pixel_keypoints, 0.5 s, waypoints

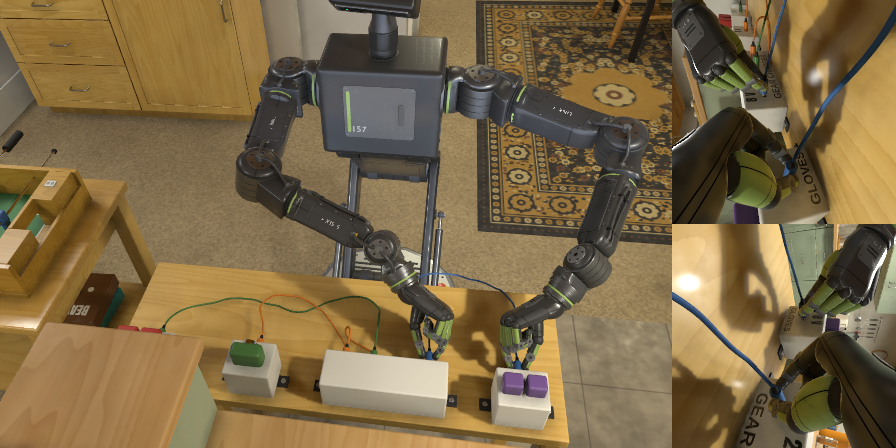R 179 247 1132, -7 100 5, 97 8 -21, 2, tips 15 35 124, 16 59 125, 7 45 64, -10 43 57, -22 41 52. L 342 262 1106, -8 100 2, 99 8 -11, 2, tips 14 -35 124, 16 -59 126, 7 -45 64, -10 -43 57, -21 -42 52. Base. Camera 1047, -6 -69 -72

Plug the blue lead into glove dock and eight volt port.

R597601498587693497595694498t502510497i501490497m500500500r500500499l500500500 L685614497685710498676709497t500486496i501513496m500500500r500500500l500500500 B500500500
